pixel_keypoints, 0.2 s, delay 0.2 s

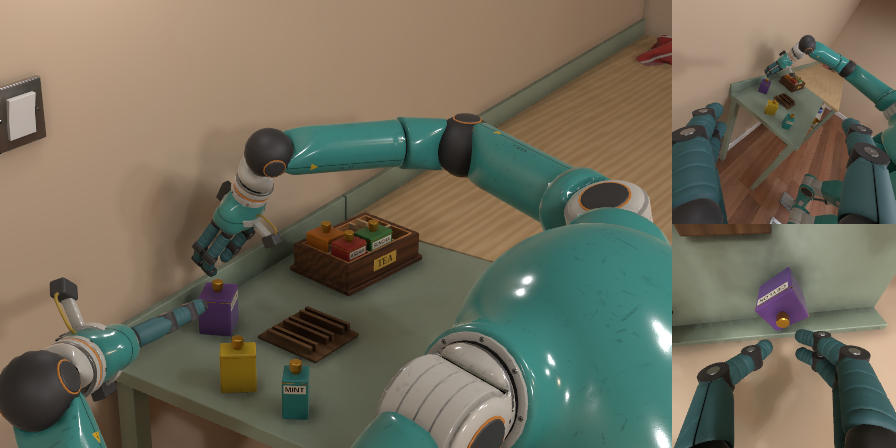R -187 55 1769, -38 68 63, -61 33 -72, 25, tips 0 -21 146, 12 20 146, -12 20 147. L -220 114 1221, 19 -15 97, 92 -31 -23, 126, tips 0 75 145, 12 -74 147, -12 -74 147. Base. Camera 918, 1 -91 -42

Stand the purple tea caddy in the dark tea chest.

R401470505391549502372564502t500500500i500500500m500500500 L255697500
